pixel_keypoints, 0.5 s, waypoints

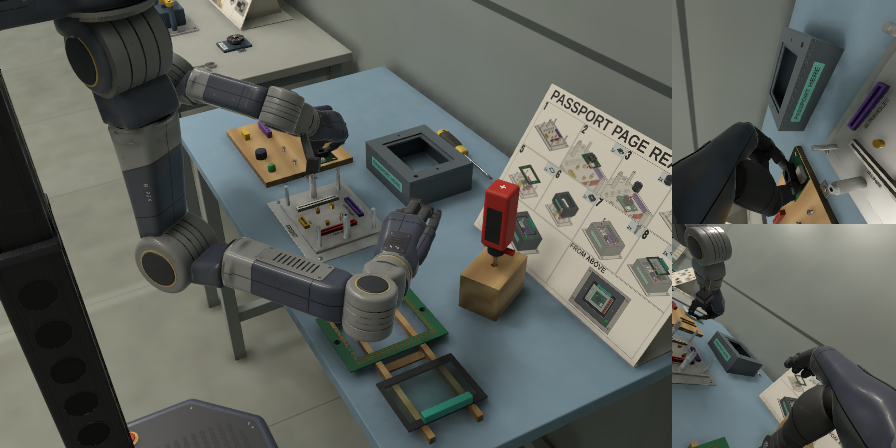R 108 37 1122, 27 21 94, 21 -96 16, 96, tips 15 -12 123, 21 106 124, 4 106 125, -13 107 122, -28 104 102. L -29 -150 1473, -21 33 92, -90 30 -31, 7, tips 15 -32 124, 15 -63 125, 7 -45 62, -10 -42 56, -22 -42 51. Base. Camera 845, -6 -81 -59

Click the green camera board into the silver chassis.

R553511500t500500500 L506408444487444450496440449t502481493i503518494m500500500r499499499l500500500
